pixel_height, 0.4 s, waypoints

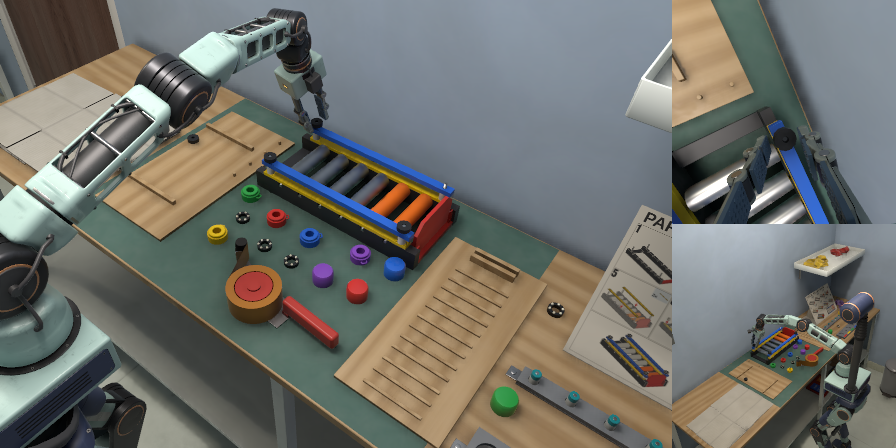R -33 802 1176, 19 95 26, 68 -32 65, 40. Base. Camera 924, 2 70 71, 100 -2 0

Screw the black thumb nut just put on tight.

R314116124479399472500
